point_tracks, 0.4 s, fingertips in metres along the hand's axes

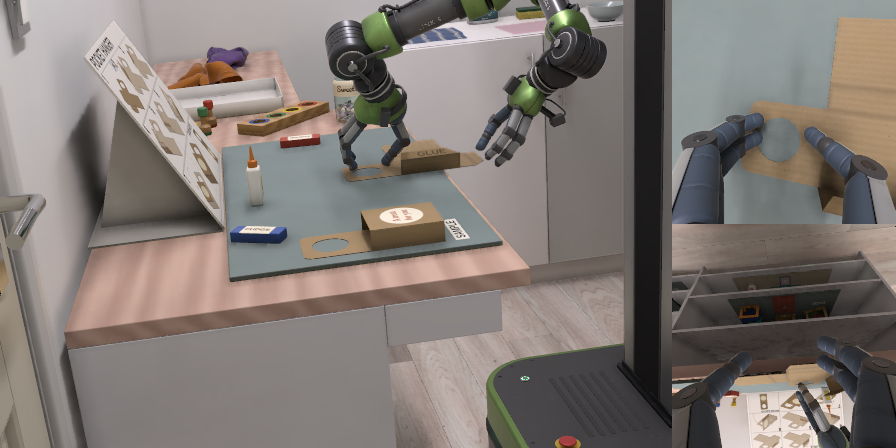R 283 -138 1799, -56 80 19, 13 31 -94, 72, tips 0 -45 145, 12 44 146, -12 44 146. L 60 -117 1738, -13 73 67, 98 -1 21, 44, tips 0 31 145, 12 -30 146, -12 -31 147. Base. Camera 489, -10 -94 -32
0: (527.7, 93.9, 1.776)
1: (481.8, 142.2, 1.842)
2: (495.7, 154.2, 1.756)
3 thumb: (0.000, -0.045, 0.145)
4 index: (0.012, 0.044, 0.146)
5 middle: (-0.012, 0.044, 0.146)
10: (380.0, 102.3, 1.658)
11: (386.4, 157.4, 1.745)
12: (351.2, 157.3, 1.731)
13 thumb: (0.000, 0.031, 0.145)
14 index: (0.012, -0.030, 0.146)
15 middle: (-0.012, -0.031, 0.147)
base: (0.000, 0.000, 0.000)

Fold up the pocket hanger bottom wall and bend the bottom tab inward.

0: (525.8, 101.5, 1.776)
1: (481.7, 151.1, 1.830)
2: (492.0, 160.2, 1.767)
3 thumb: (0.000, -0.033, 0.145)
4 index: (0.012, 0.032, 0.146)
5 middle: (-0.012, 0.032, 0.146)
10: (381.0, 104.6, 1.660)
11: (387.2, 159.9, 1.746)
12: (351.3, 159.5, 1.732)
13 thumb: (0.000, 0.032, 0.146)
15 middle: (-0.012, -0.031, 0.146)
